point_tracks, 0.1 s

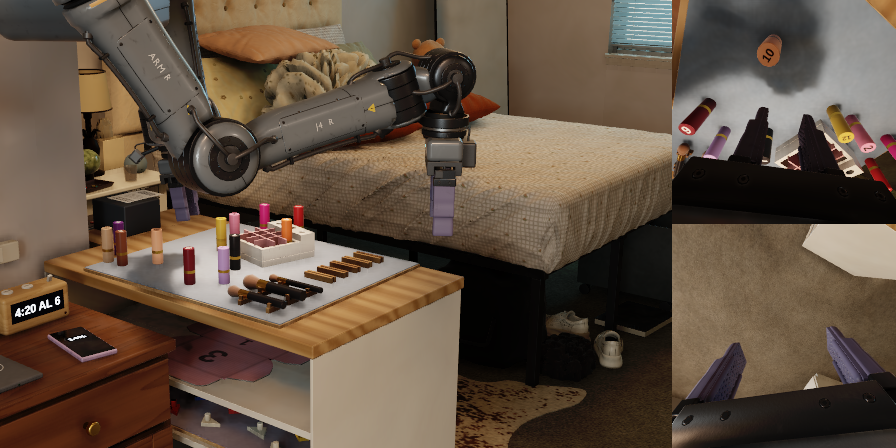R 153 -9 1475, -1 96 27, 5 -27 96, 94. L -312 -24 2124, 14 96 23, 29 -27 92, 37. Base. Camera 1460, 0 -96 -27
0: (442.9, 135.6, 1.443)
1: (442.0, 227.3, 1.420)
2: (438.4, 207.0, 1.530)
10: (176.3, 155.6, 2.096)
11: (192.2, 208.0, 2.150)
12: (180.7, 214.9, 2.098)
base: (0.000, 0.000, 0.000)

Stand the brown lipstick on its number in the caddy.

0: (443.0, 135.5, 1.443)
1: (442.1, 227.2, 1.420)
2: (438.6, 206.9, 1.530)
10: (151.5, 157.3, 2.088)
11: (165.6, 210.2, 2.143)
12: (152.4, 217.0, 2.092)
